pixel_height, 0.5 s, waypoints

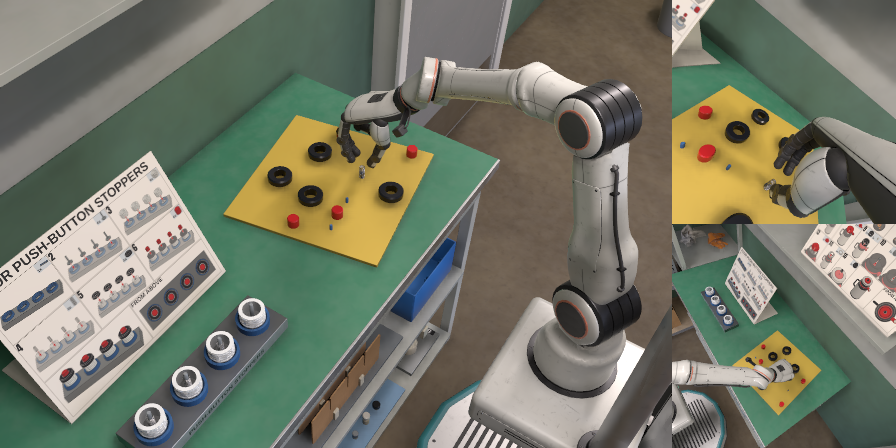R 64 1126 1233, -4 100 2, -86 -4 51, 24, tips 21 44 177, 34 89 178, 9 89 178, -14 57 93, -31 56 84. Base. Camera 1201, 0 74 67, 100 0 0

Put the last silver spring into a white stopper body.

R361165045500500500501t500500500i500500500m500500500r499500499l500500500 B500500500
